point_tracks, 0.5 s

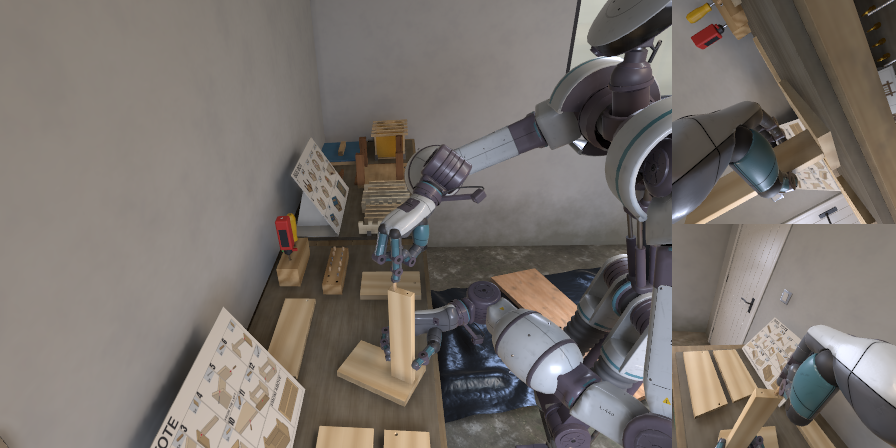R 126 104 908, -13 96 23, -83 3 -56, 0, tips 30 54 100, 26 61 154, 9 54 93. L 158 312 1020, -54 53 -65, 82 18 -54, 48, tips 22 -23 153, 30 -91 154, 6 -91 155. Base. Camera 1704, -9 -87 -49
0: (404.6, 217.1, 0.880)
1: (398.7, 272.2, 0.914)
2: (391.5, 273.1, 0.902)
3: (0.030, 0.054, 0.100)
4: (0.026, 0.061, 0.154)
5: (0.009, 0.054, 0.093)
10: (423.0, 321.2, 1.098)
11: (415.6, 361.0, 1.001)
12: (389.2, 351.0, 1.038)
13: (0.022, -0.023, 0.153)
14: (0.030, -0.091, 0.154)
15: (0.006, -0.091, 0.155)
base: (0.000, 0.000, 0.000)

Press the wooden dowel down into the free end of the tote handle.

0: (403.5, 216.5, 0.880)
1: (397.6, 271.6, 0.914)
2: (390.5, 272.5, 0.903)
3: (0.030, 0.055, 0.100)
4: (0.025, 0.064, 0.155)
10: (423.0, 321.1, 1.098)
11: (412.6, 359.9, 1.005)
12: (391.9, 352.0, 1.034)
13: (0.026, -0.065, 0.140)
14: (0.030, -0.064, 0.146)
15: (0.007, -0.078, 0.152)
